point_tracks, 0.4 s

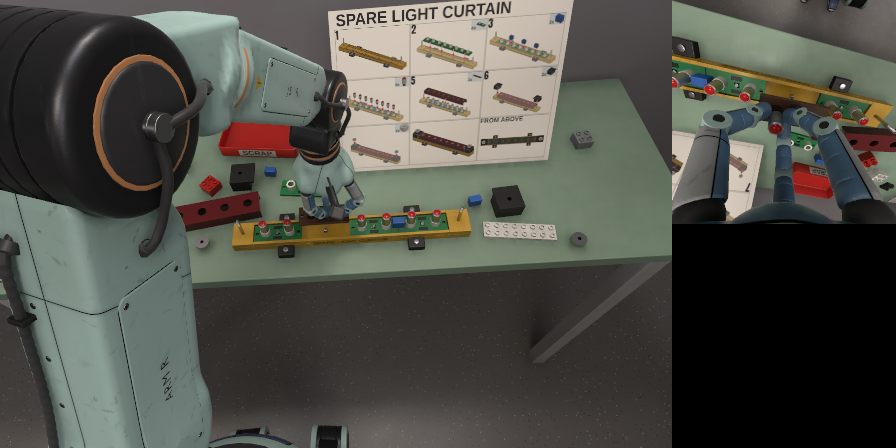R -12 -29 767, 8 52 85, -96 -19 20, 10, tips 0 -25 146, 6 3 147, -6 3 147. Base. Camera 722, -7 -52 -85
0: (321.2, 162.4, 0.665)
1: (336.5, 208.0, 0.764)
2: (320.1, 204.9, 0.770)
3: (0.000, -0.025, 0.146)
4: (0.006, 0.003, 0.147)
5: (-0.006, 0.003, 0.147)
base: (0.000, 0.000, 0.000)

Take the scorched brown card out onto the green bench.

0: (284.0, 140.5, 0.649)
1: (301.7, 189.6, 0.749)
2: (290.7, 187.6, 0.753)
3: (0.000, -0.019, 0.144)
4: (-0.004, -0.002, 0.141)
5: (0.003, -0.002, 0.142)
